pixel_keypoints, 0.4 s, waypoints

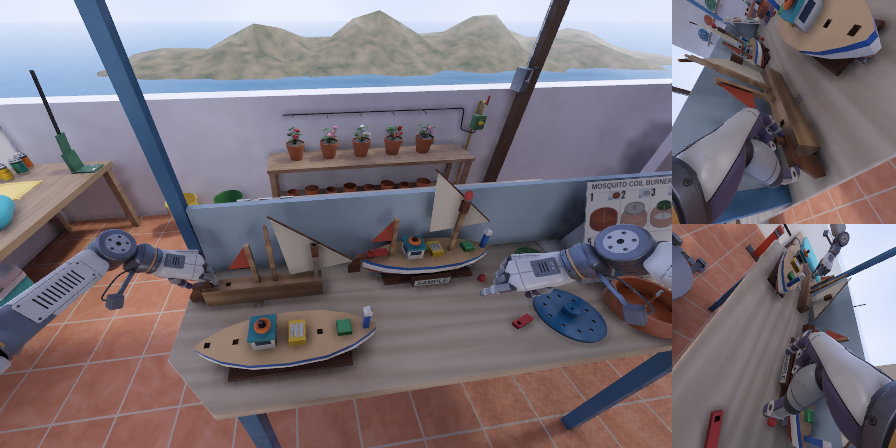R 391 158 615, 2 53 85, -100 -2 4, 60, tips 15 -4 124, 15 98 125, 7 44 74, -10 40 66, -22 39 59. L -358 159 717, -2 53 85, -99 11 -9, 32, tips 15 -15 125, 15 -81 125, 7 -43 74, -10 -40 66, -20 -36 59. Base. Camera 641, 0 -79 -61

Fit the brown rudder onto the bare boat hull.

R702572501688603500650601501t500500500i500500500m500500500r500500500l501499499 L342556489355585491372582490t500498500i500501500m500500500r500500499l501500501 B500500500
